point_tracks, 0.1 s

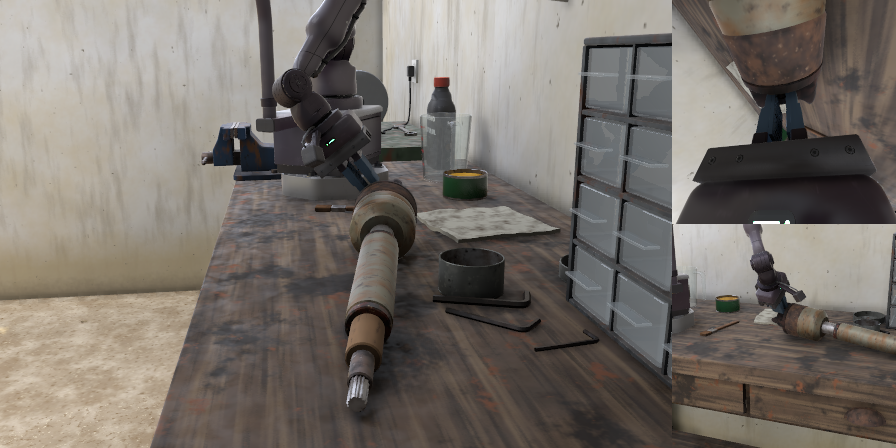R 49 -66 1027, 63 75 21, -77 57 27, 9. Camera 1169, -2 -97 -25
0: (317.4, 119.9, 1.002)
1: (373.7, 174.8, 1.024)
2: (358.8, 186.0, 1.031)

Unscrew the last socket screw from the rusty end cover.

0: (343.0, 106.7, 0.992)
1: (374.4, 178.0, 1.026)
2: (362.1, 181.8, 1.030)
